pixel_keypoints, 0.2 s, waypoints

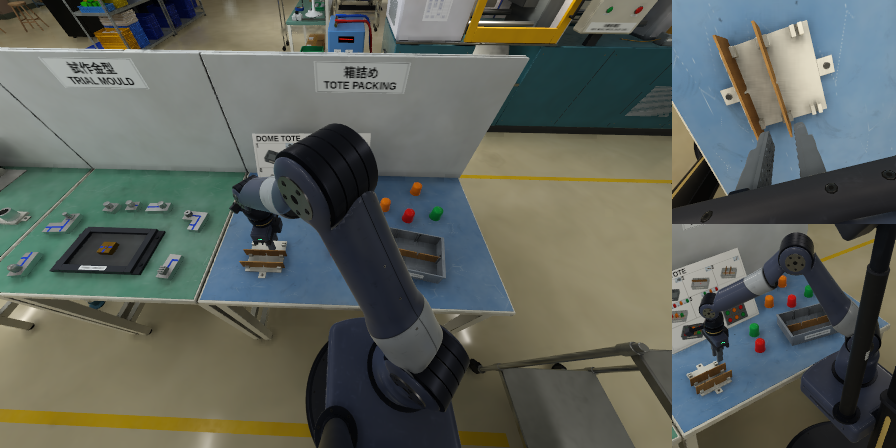R -202 59 719, 0 60 80, 5 -80 59, 24. Base. Camera 713, 0 -59 -81

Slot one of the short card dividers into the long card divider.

R422495513430537512433519511 B500500500
